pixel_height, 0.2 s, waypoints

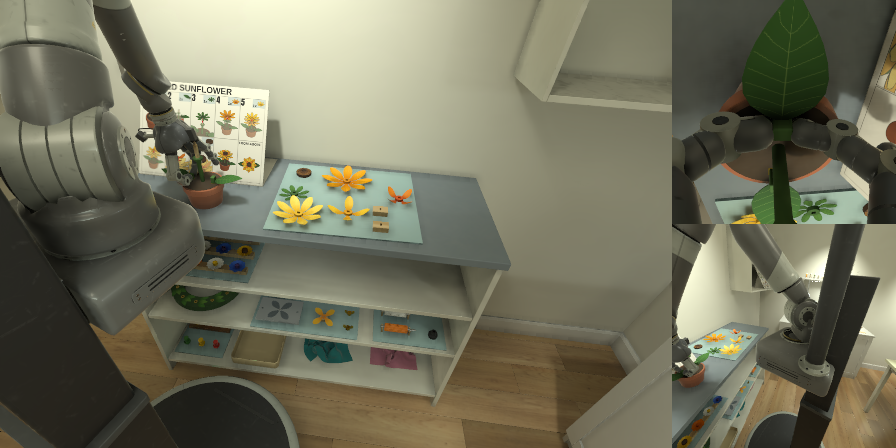R -394 531 871, 16 98 7, 14 -9 99, 10, tips 0 -19 157, 30 97 176, 0 14 160, -30 94 176. Base. Camera 608, 3 62 79, 100 -5 0

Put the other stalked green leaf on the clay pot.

R191176077500500500490t500503499i500500500m500494497r500501500 B500500500
